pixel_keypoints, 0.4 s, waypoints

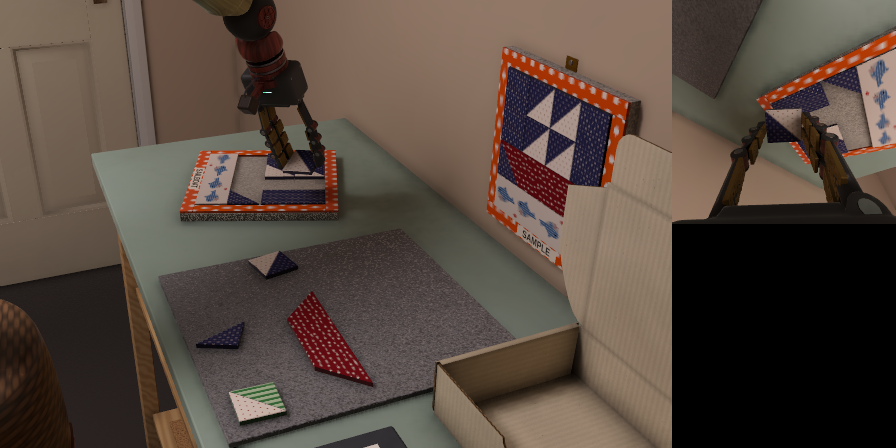R -62 -122 1401, 25 71 66, -89 -9 44, 56. Base. Camera 653, 0 -89 -46

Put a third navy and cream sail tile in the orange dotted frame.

R457303543487391540449393527 B500500500
